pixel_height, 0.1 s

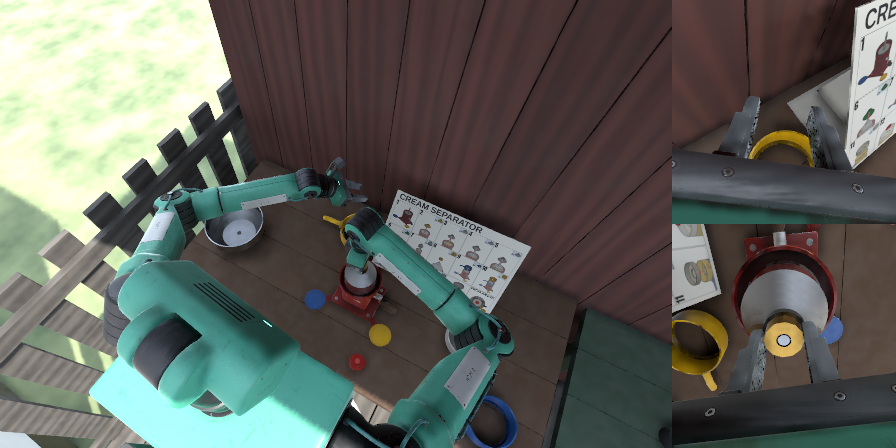R 55 983 475, 1 100 0, -42 0 -91, 32. L 61 997 742, 78 57 26, 32 0 -95, 43. Base. Camera 1227, -2 85 53, 100 2 0

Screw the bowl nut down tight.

R360263244500474499510 L359192230500500500500 B500500500
